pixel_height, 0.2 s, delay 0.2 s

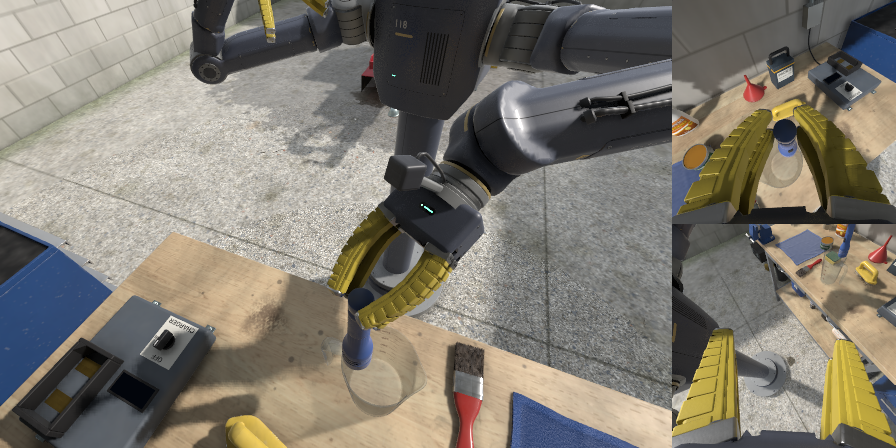R -88 204 764, 49 63 -60, -84 18 -50, 110. L 5 311 150, -67 53 -52, -61 0 79, 26. Camera 636, -4 75 66, 100 5 0

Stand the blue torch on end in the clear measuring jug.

R300023431500500500500 L382317323500500500474
